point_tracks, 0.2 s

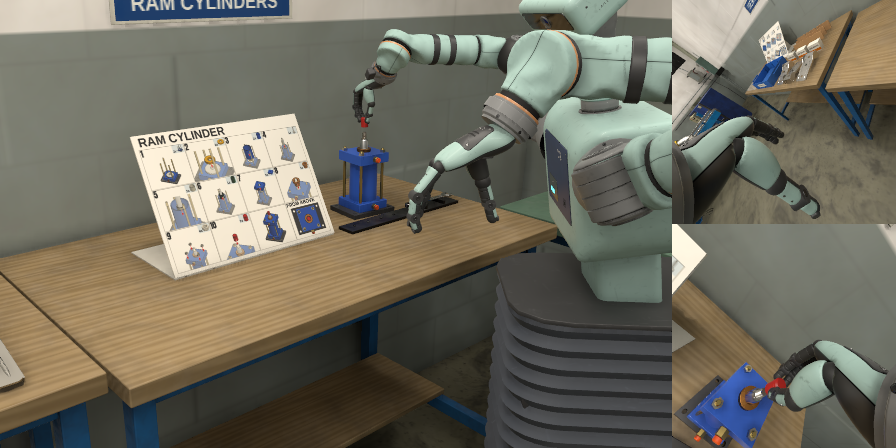R 71 -263 1772, -1 95 32, -60 -26 76, 10, tips 13 28 104, 18 51 105, 4 51 105. L 139 -7 836, -1 94 33, 96 -7 25, 81, tips 13 10 103, 18 -89 104, 3 -90 105. Base. Camera 576, 1 -94 -33
0: (364.4, 68.6, 1.733)
1: (367.0, 118.4, 1.761)
2: (359.6, 116.6, 1.783)
3: (0.013, 0.028, 0.104)
4: (0.018, 0.051, 0.105)
5: (0.004, 0.051, 0.105)
10: (460.2, 115.7, 0.797)
11: (491.8, 214.0, 0.849)
12: (412.9, 220.1, 0.823)
13: (0.013, 0.010, 0.103)
14: (0.018, -0.089, 0.104)
15: (0.003, -0.090, 0.105)
base: (0.000, 0.000, 0.000)

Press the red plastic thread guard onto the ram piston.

0: (364.2, 68.8, 1.733)
1: (365.6, 118.3, 1.765)
2: (360.6, 117.0, 1.780)
3: (0.014, 0.043, 0.099)
4: (0.017, 0.040, 0.101)
5: (0.004, 0.045, 0.102)
10: (460.3, 115.6, 0.797)
11: (491.9, 213.9, 0.849)
12: (413.1, 220.1, 0.823)
